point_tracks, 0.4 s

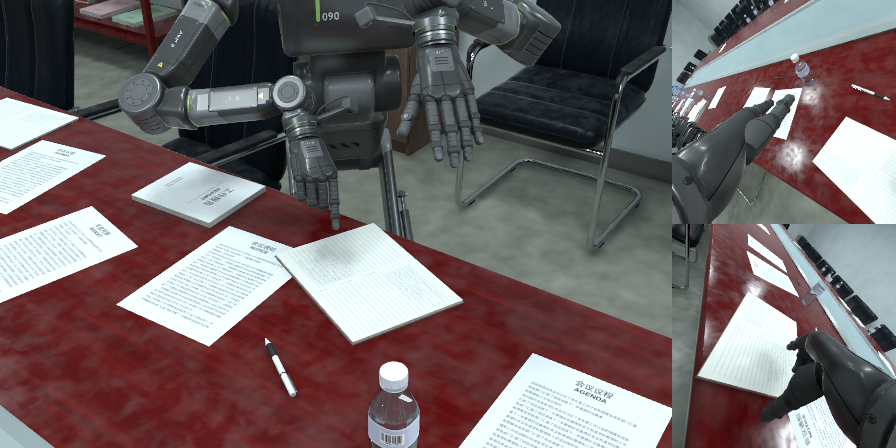R -17 -21 1433, 8 92 37, 28 34 -90, 72, tips 15 -12 123, 15 106 124, 6 44 75, -10 40 66, -21 39 60. L 145 -127 1184, 4 85 52, -11 -51 85, 34, tips 68 -95 79, 26 -141 100, 5 -146 109, -17 -137 106, -37 -118 92. Camera 796, -4 -85 -52
0: (319.6, 148.8, 1.388)
1: (319.1, 203.8, 1.474)
2: (332.5, 220.1, 1.391)
3: (0.015, -0.012, 0.123)
4: (0.015, 0.106, 0.124)
5: (0.006, 0.044, 0.075)
6: (-0.010, 0.040, 0.066)
7: (-0.021, 0.039, 0.060)
10: (433.2, 63.1, 1.122)
11: (427.2, 131.8, 1.207)
12: (434.9, 146.9, 1.161)
13: (0.068, -0.095, 0.079)
14: (0.026, -0.141, 0.100)
15: (0.005, -0.146, 0.109)
16: (-0.017, -0.137, 0.106)
17: (-0.037, -0.118, 0.092)

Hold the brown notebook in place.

0: (319.3, 149.1, 1.388)
1: (319.3, 204.6, 1.472)
2: (331.7, 219.7, 1.395)
3: (0.015, -0.006, 0.125)
4: (0.015, 0.100, 0.126)
10: (433.9, 65.3, 1.124)
11: (428.6, 134.3, 1.208)
12: (434.7, 148.1, 1.166)
13: (0.056, -0.103, 0.075)
14: (0.026, -0.144, 0.096)
15: (0.005, -0.153, 0.102)
16: (-0.018, -0.145, 0.098)
17: (-0.040, -0.122, 0.085)
